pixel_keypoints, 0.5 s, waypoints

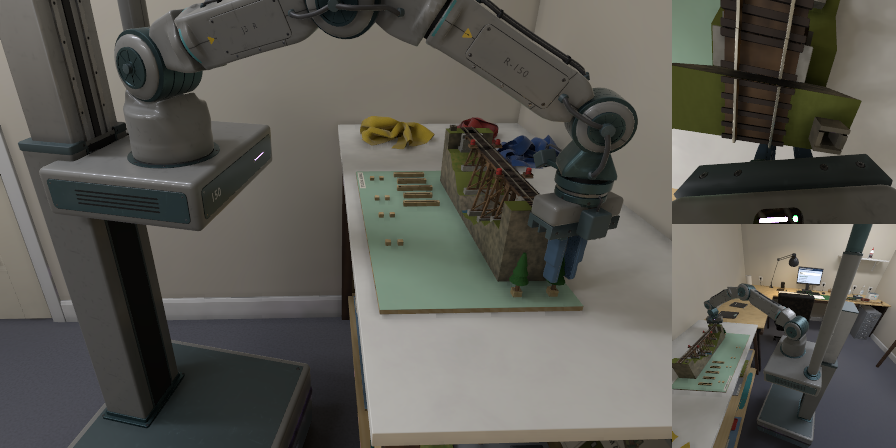R 329 69 689, 1 88 47, 96 -14 26, 20. Base. Camera 440, 0 -88 -47

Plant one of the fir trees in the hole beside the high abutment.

R749406463719528467738523465 B500500500
